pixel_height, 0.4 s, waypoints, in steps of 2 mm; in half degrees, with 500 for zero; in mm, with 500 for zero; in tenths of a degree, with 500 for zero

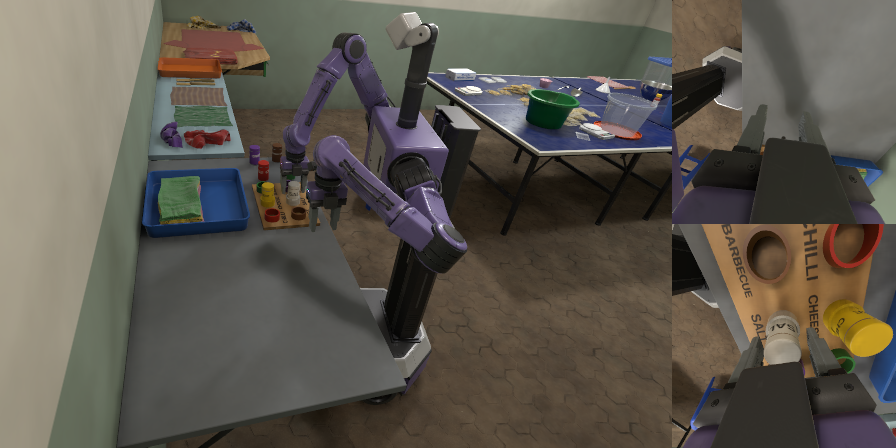R -69 784 1335, 0 100 0, -95 0 -30, 62. L 38 639 918, 0 100 0, -96 0 -29, 47. Base. Camera 1632, 6 57 82, 99 -11 0

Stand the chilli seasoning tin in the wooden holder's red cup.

R292175449499500501500 L322224496500499500500 B500500500
